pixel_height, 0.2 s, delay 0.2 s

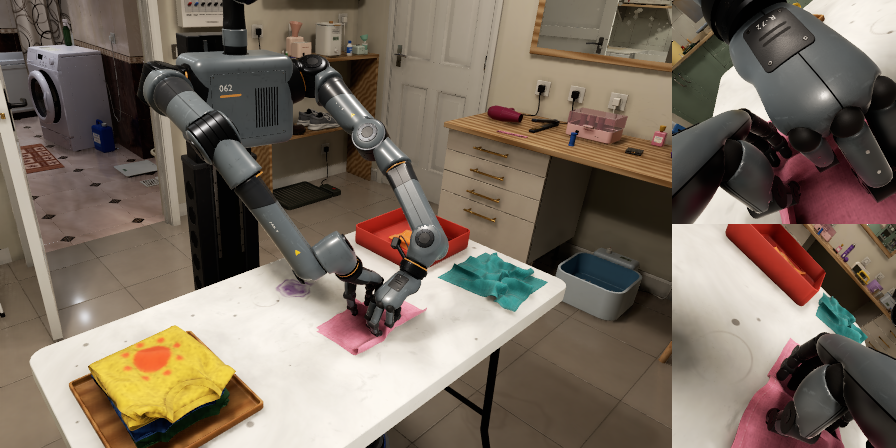R 89 718 1037, 4 100 -4, 73 0 69, 35, tips 17 24 123, 26 77 124, 6 74 124, -13 40 62. L 137 719 970, -3 100 3, 73 0 69, 29, tips 17 -28 122, 26 -73 124, 6 -73 124, -13 -40 62. Base. Camera 735, 2 43 90, 100 -4 0

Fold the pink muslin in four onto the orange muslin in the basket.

R360307013499500501521t499485500i501506500m500508500r500500505 L383324014500500500528t499519502i501492500m500489501r500500505 B500500500
